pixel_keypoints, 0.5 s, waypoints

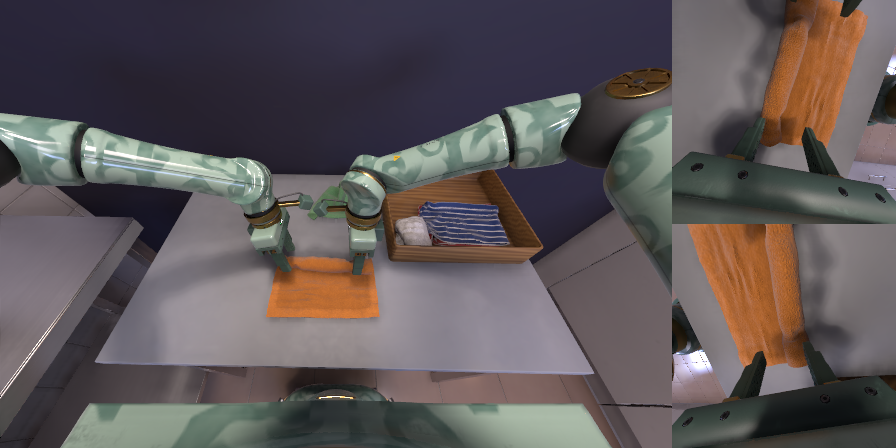R 48 83 526, -3 75 66, 1 -66 75, 52. L -114 77 531, 20 73 65, 0 67 -74, 52. Base. Head 0 52. Camera 1338, 0 -61 -79

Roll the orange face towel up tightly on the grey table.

R522489622519567554517538575 L439486624451563555457535577 B500500500 E501500
